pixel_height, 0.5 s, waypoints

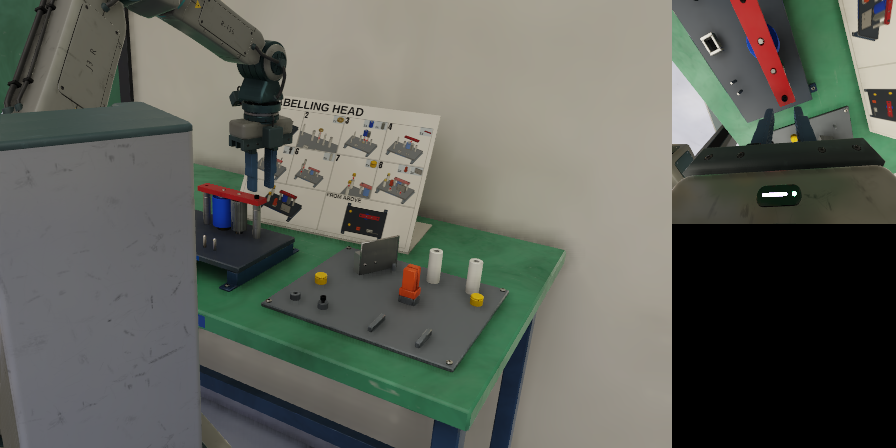R -123 348 1101, 0 100 0, 73 0 68, 28. Base. Camera 497, 2 36 93, 100 -5 0

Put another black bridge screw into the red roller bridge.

R285197150500400500500 B500500500
